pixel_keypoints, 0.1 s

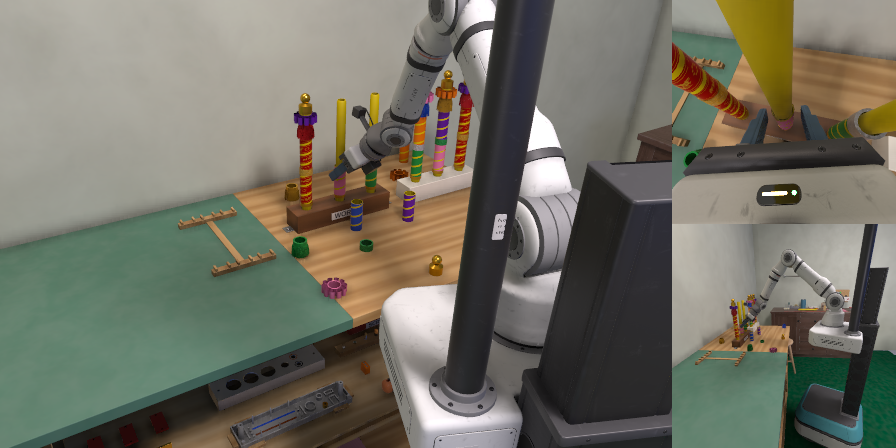R 15 -129 1497, -54 37 76, 67 -36 65, 47. Base. Camera 1547, 1 -86 -50

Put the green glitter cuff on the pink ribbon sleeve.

R546389484507431482524417484
